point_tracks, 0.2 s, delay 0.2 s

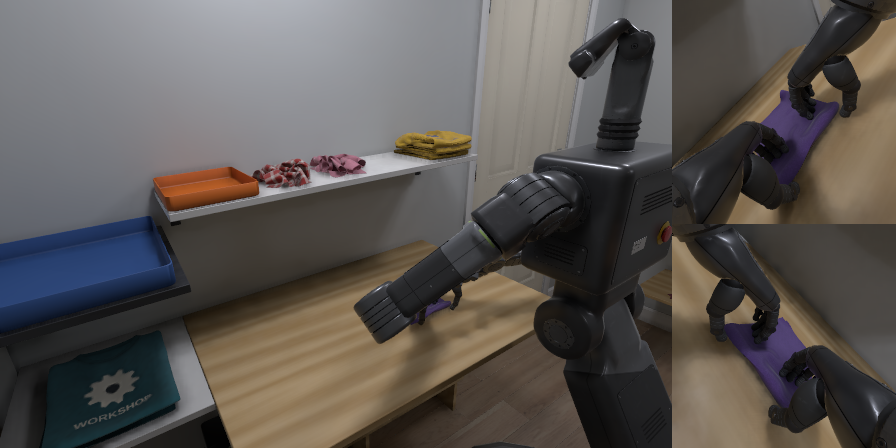R 357 262 1239, -7 94 35, -83 -24 50, 43, tips 14 18 124, 21 76 125, 4 76 125, -13 77 122, -27 79 109. L 260 287 1185, 11 89 44, 11 43 -90, 44, tips 14 -17 124, 21 -76 125, 4 -76 125, -12 -77 122, -28 -79 109. Base. Camera 1493, -5 -94 -35
0: (449.0, 269.8, 1.198)
1: (452.2, 305.5, 1.224)
2: (433.5, 298.8, 1.255)
3: (0.014, 0.018, 0.124)
4: (0.021, 0.076, 0.125)
5: (0.004, 0.076, 0.125)
6: (-0.013, 0.077, 0.122)
7: (-0.027, 0.079, 0.109)
10: (416.8, 282.4, 1.133)
11: (420.3, 320.3, 1.157)
12: (414.1, 307.2, 1.214)
13: (0.014, -0.017, 0.124)
14: (0.021, -0.076, 0.125)
15: (0.004, -0.076, 0.125)
16: (-0.012, -0.077, 0.122)
17: (-0.028, -0.079, 0.109)
base: (0.000, 0.000, 0.000)

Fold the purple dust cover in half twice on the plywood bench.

0: (448.4, 270.5, 1.200)
1: (447.6, 304.8, 1.232)
2: (435.5, 300.3, 1.253)
3: (0.016, 0.034, 0.121)
4: (0.021, 0.068, 0.124)
5: (0.004, 0.072, 0.124)
6: (-0.013, 0.071, 0.122)
7: (-0.027, 0.073, 0.109)
10: (416.6, 283.0, 1.136)
11: (418.7, 317.8, 1.172)
12: (414.7, 309.4, 1.209)
13: (0.016, -0.034, 0.121)
14: (0.021, -0.067, 0.124)
15: (0.004, -0.071, 0.124)
16: (-0.012, -0.070, 0.122)
17: (-0.027, -0.072, 0.109)
